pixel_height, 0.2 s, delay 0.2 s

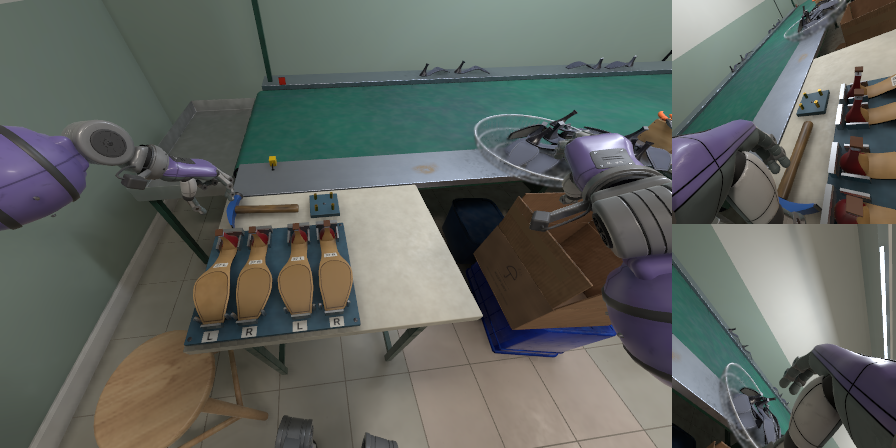R 421 257 331, 52 71 47, 7 -58 81, 68, tips 15 5 124, 23 88 125, 6 88 125, -10 41 66. L -296 387 394, 1 100 -1, -67 0 -74, 54, tips 15 -12 124, 24 -81 125, 6 -82 125, -10 -40 66. Base. Head 10 50. Camera 510, 0 77 64, 100 0 0

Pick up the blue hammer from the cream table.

R565175253500500500501t500500500i500500500m500500500r500500500 L222196113501466502502t500501500i500499500m500500500r500500500 B500500500 E500500
